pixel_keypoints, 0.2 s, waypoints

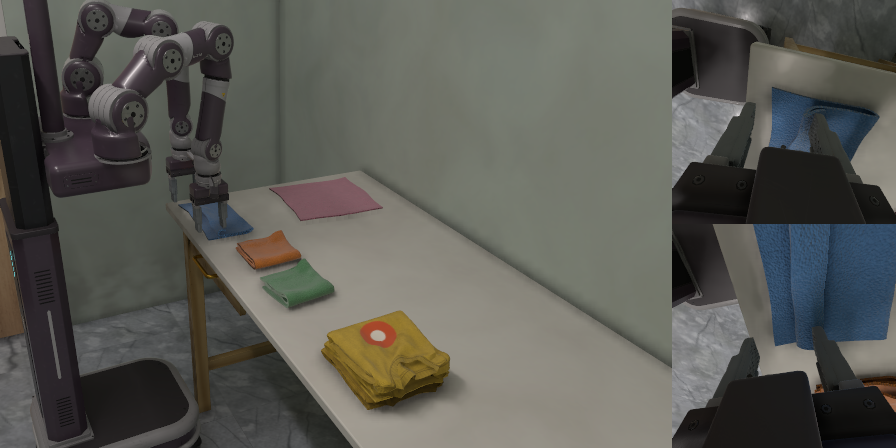R -346 2 1942, -3 91 42, 87 -19 46, 60. L -454 -87 2125, -3 91 42, 87 -18 46, 60. Base. Camera 1648, 3 -91 -42

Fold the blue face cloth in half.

R369439497357503497384495497 L344400497359453497333459497 B500500500
